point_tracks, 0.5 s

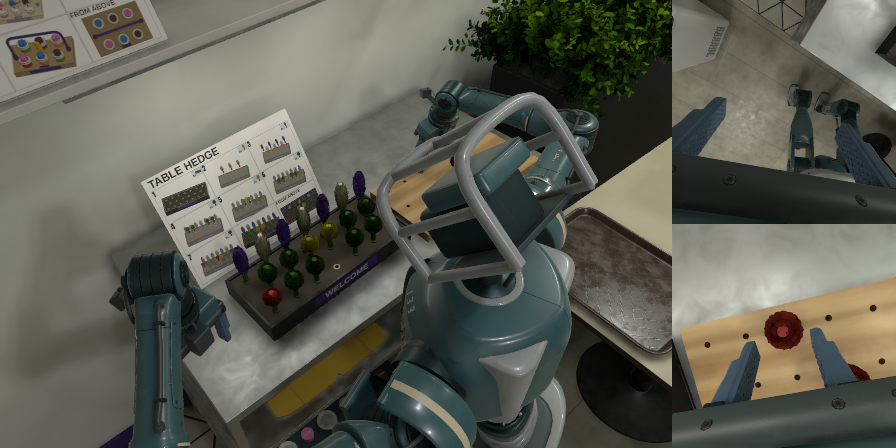R 251 -213 1489, -14 48 87, 78 -48 39, 52. L -210 212 815, 6 70 71, 53 -62 57, 110. Base. Camera 1897, -6 -70 -71
0: (438.7, 118.5, 1.384)
1: (415.9, 152.0, 1.474)
2: (434.4, 140.9, 1.503)
10: (175.8, 316.7, 0.730)
11: (224.7, 330.5, 0.852)
12: (166.4, 396.7, 0.778)
base: (0.000, 0.000, 0.000)

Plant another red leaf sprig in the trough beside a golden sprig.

0: (434.3, 128.2, 1.415)
1: (412.3, 160.3, 1.506)
2: (430.5, 149.3, 1.534)
10: (176.0, 316.7, 0.730)
11: (224.9, 330.5, 0.853)
12: (166.6, 396.6, 0.778)
